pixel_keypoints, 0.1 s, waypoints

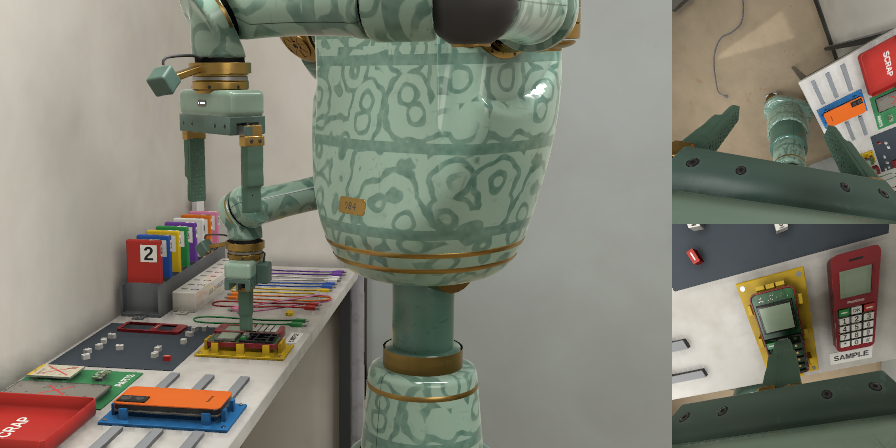R -162 179 1717, 0 99 17, 17 -16 97, 0. L -130 -32 1091, 0 99 16, -61 -12 78, 110. Base. Camera 503, 0 -99 -16

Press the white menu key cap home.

R409553501408653499411648502 L384300500 B499500500
